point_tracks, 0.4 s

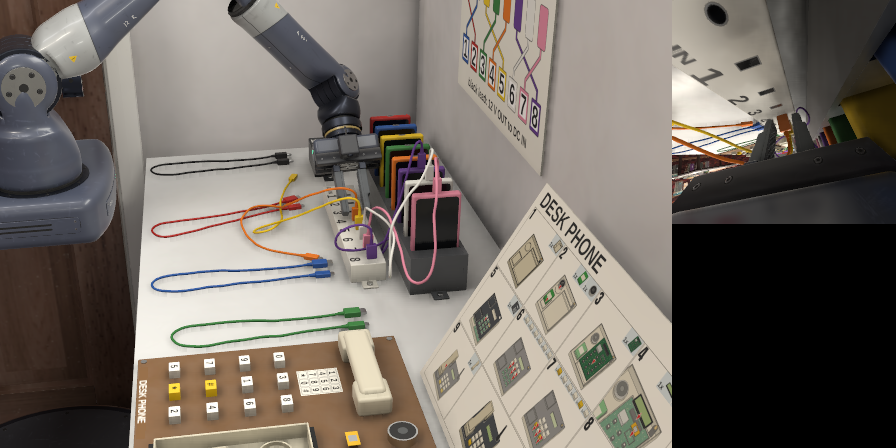R 33 -29 1598, 16 93 -33, 98 -12 14, 25. Base. Camera 1535, -1 -90 -44
0: (343.1, 140.7, 1.638)
1: (341.4, 207.0, 1.595)
2: (367.6, 203.9, 1.601)
base: (0.000, 0.000, 0.000)

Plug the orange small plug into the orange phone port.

0: (341.9, 136.8, 1.639)
1: (341.5, 202.8, 1.597)
2: (364.9, 200.0, 1.603)
